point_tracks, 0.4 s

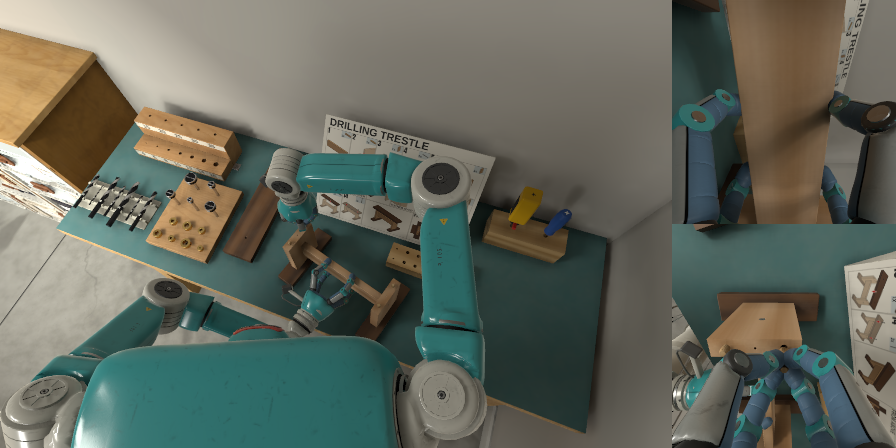R -80 -7 937, 7 44 90, 99 -16 0, 1, tips 0 -8 122, 8 0 123, 0 7 123, -7 0 123. L 10 127 980, 58 -74 34, -61 -67 -42, 78, tips 0 48 123, 44 0 123, 0 -43 122, -49 0 122. Base. Camera 1025, -7 -44 -90
0: (293.5, 195.3, 0.829)
1: (297.3, 221.0, 0.937)
2: (306.0, 219.6, 0.937)
3: (0.000, -0.008, 0.122)
4: (0.008, 0.000, 0.123)
5: (0.000, 0.007, 0.123)
6: (-0.007, 0.000, 0.123)
10: (310.2, 312.4, 0.940)
11: (327.0, 261.2, 0.960)
12: (350.4, 285.3, 1.001)
13: (0.000, 0.048, 0.123)
14: (0.044, 0.000, 0.123)
15: (0.000, -0.043, 0.122)
16: (-0.049, 0.000, 0.122)
base: (0.000, 0.000, 0.000)

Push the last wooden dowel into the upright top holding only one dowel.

0: (294.4, 198.1, 0.839)
1: (298.3, 223.1, 0.946)
2: (306.4, 221.8, 0.946)
3: (0.001, 0.012, 0.108)
4: (-0.021, -0.002, 0.101)
5: (0.002, -0.022, 0.099)
6: (0.021, -0.002, 0.100)
10: (310.1, 312.4, 0.938)
11: (328.8, 263.1, 0.962)
12: (348.7, 283.4, 0.997)
13: (0.000, 0.004, 0.107)
14: (-0.016, -0.005, 0.086)
15: (0.008, 0.015, 0.083)
16: (0.005, -0.004, 0.096)
base: (0.000, 0.000, -0.001)
